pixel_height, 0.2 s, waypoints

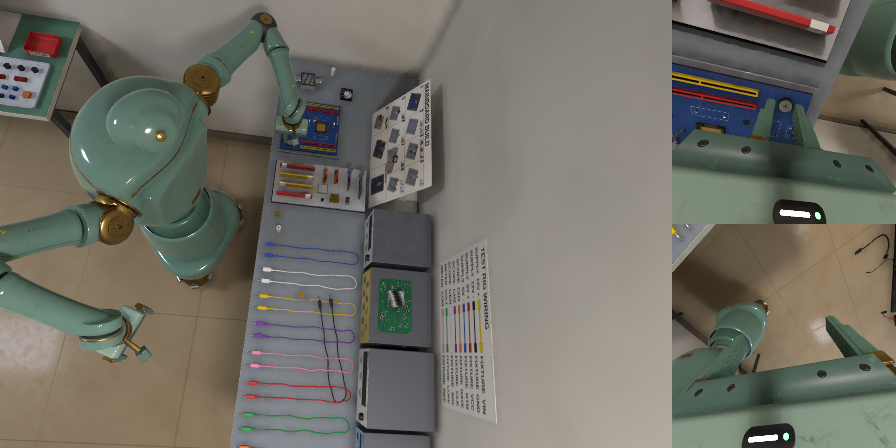R -360 1095 45, 0 100 0, -40 0 -92, 110. L 16 1318 764, 0 100 -1, -100 0 7, 26. Base. Camera 1371, 13 94 31, 99 -14 0

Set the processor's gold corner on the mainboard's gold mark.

R135333276 L296144074500500500500 B500500500
